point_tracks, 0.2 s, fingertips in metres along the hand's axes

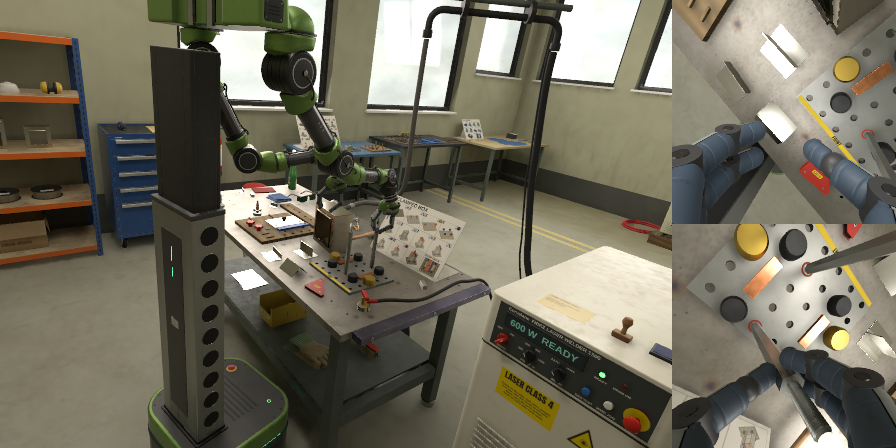R 184 25 1808, -39 85 35, -92 -39 -9, 5, tips 0 -13 144, 12 5 144, -12 13 147. L -41 -74 1784, -38 84 39, 90 43 -4, 30, tips 0 24 146, 12 -23 147, -12 -23 147. Base. Camera 1617, 10 -93 -36
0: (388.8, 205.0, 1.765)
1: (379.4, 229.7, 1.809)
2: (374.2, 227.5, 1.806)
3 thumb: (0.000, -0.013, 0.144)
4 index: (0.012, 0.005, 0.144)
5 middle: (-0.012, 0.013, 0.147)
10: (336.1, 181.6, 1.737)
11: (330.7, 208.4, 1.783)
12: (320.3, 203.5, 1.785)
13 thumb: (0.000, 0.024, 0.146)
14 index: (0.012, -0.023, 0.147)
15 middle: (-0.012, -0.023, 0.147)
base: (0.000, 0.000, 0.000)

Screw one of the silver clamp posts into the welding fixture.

0: (387.4, 206.2, 1.745)
1: (378.6, 229.9, 1.802)
2: (375.1, 227.4, 1.810)
3 thumb: (0.000, 0.014, 0.127)
4 index: (0.012, -0.014, 0.134)
5 middle: (-0.012, -0.015, 0.132)
10: (336.0, 181.6, 1.737)
11: (330.7, 208.4, 1.783)
12: (320.2, 203.4, 1.785)
15 middle: (-0.012, -0.022, 0.146)
